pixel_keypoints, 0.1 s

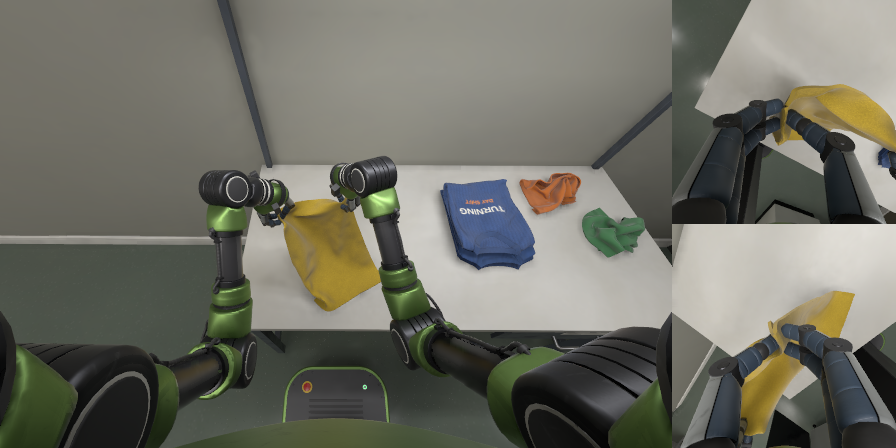R 25 -62 784, -1 37 93, 69 68 -26, 0, tips 0 -11 145, 12 6 146, -12 6 145. L -157 -20 757, -1 37 93, 86 -47 19, 0, tips 0 8 145, 12 -9 147, -12 -9 147. Base. Head 0 57. Camera 1739, 0 -54 -84

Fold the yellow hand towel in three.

R512414475507446479512452479t500529483i500478488m500480489 L433432484445463486440466489t500470482i500524487m500524488 B500500500
